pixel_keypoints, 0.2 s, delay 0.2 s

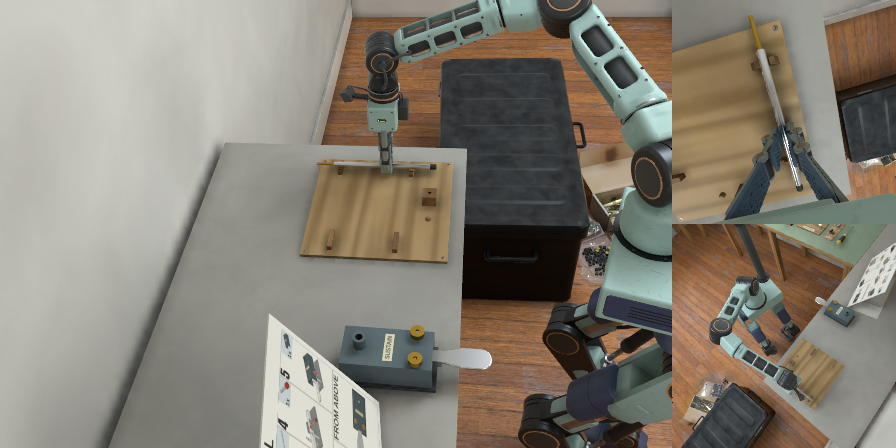R 113 -138 1684, 8 70 71, 14 -71 69, 11. Base. Camera 1957, -9 -70 -71

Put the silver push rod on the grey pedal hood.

R548315474548389475548381471 B500500500
